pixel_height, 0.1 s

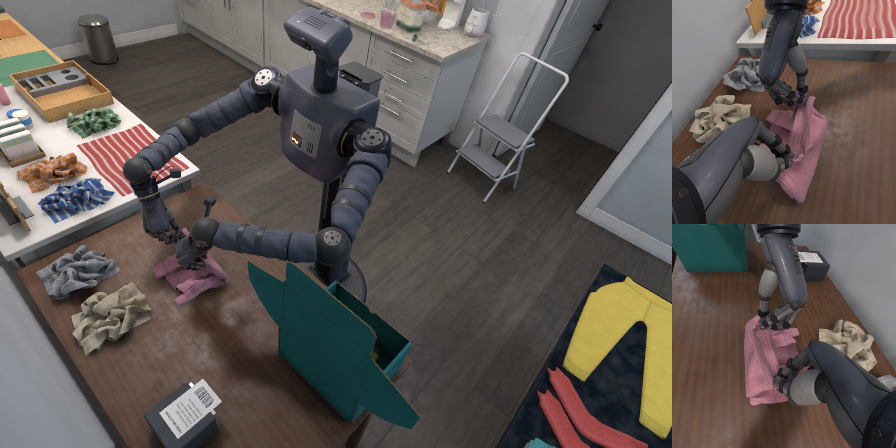R -385 945 842, 30 91 28, 16 24 -96, 0, tips 13 45 123, 22 53 126, 4 58 124, -12 50 122, -28 51 110. L -292 944 761, 25 91 33, 97 -24 -7, 0, tips 13 -44 124, 22 -52 126, 5 -56 124, -13 -48 122, -27 -49 110. Base. Camera 1057, 8 71 70, 99 -11 0

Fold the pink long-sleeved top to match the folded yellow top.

R172237102504500497500t508538476i496473486m501492497r500500500l500500500 L197260103503500497500t509460474i496528486m500508496r500500500l500500500
